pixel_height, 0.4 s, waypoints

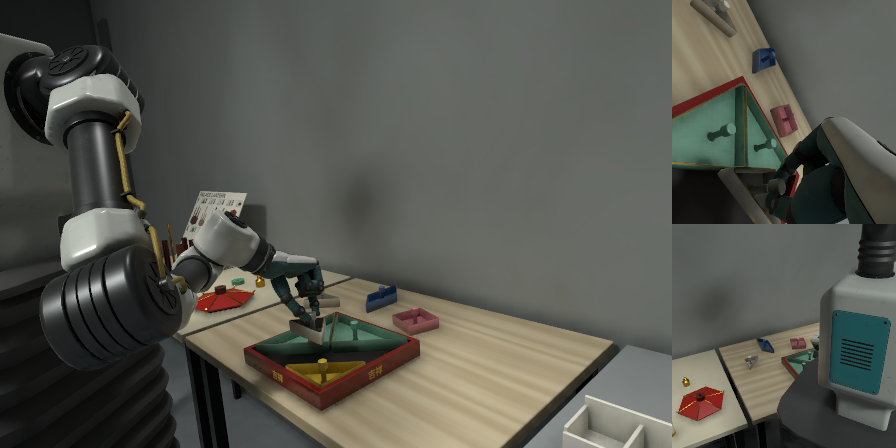R -72 297 785, 38 92 -11, 58 -14 80, 4, tips 15 31 124, 16 57 126, 7 45 63, -10 43 56, -22 42 51. Base. Camera 408, -2 17 99, 100 9 0

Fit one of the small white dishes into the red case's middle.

R312313106499502500496t501513496i502488495m500500500r500500500l501499501
